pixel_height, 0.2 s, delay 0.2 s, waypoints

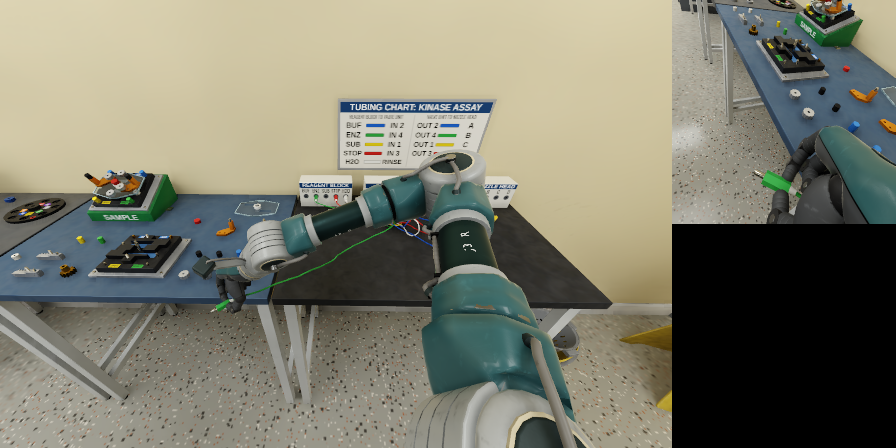R -238 471 335, -20 94 -29, -70 7 71, 2, tips 19 34 107, 19 57 107, 6 45 62, -10 44 56, -22 42 51. Base. Head -45 36. Camera 551, 0 59 81, 100 0 0

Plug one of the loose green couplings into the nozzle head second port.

R226307079501500500498t502510495i501492496m500500501r500500500l500500500 B500500500 E501500
